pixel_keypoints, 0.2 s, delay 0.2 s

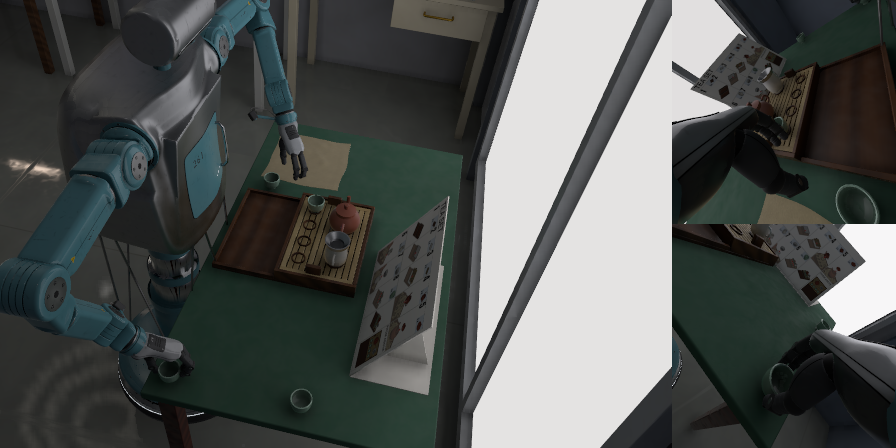R -383 334 1387, -7 70 71, 100 1 9, 45, tips 15 16 125, 21 75 125, 4 76 125. L -135 -166 1788, -8 70 71, -55 -62 56, 62, tips 16 -8 124, 21 -85 125, 4 -85 125. Base. Camera 1280, 8 -70 -71

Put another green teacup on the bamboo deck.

R328663492324707493346708492t501514498i499490498m500494499 L455367500446403501462428499t500500500i500500500m500500500 B500500500
